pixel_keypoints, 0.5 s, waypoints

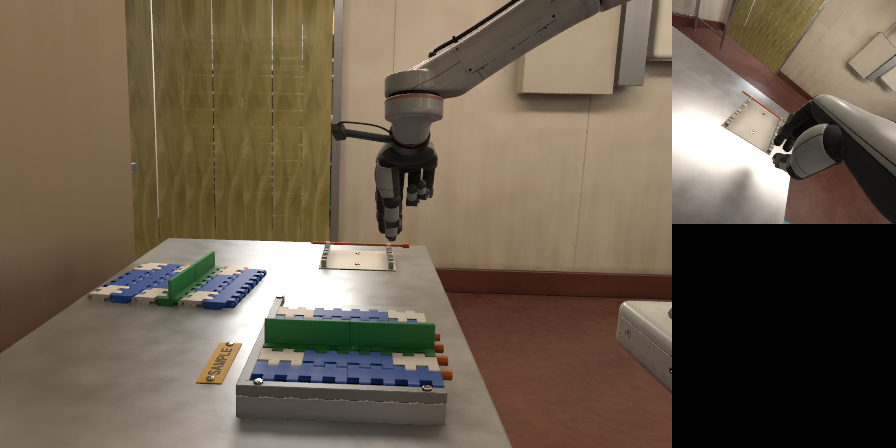R 101 5 1141, 0 93 36, 4 -36 93, 11, tips 21 50 176, 34 83 178, 9 83 177, -14 57 94, -30 56 84. Base. Camera 315, 2 -98 -19

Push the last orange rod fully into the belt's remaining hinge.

R538417619537504620537494620t500500500i500500500m500500500r500500500l500500500 B500500500
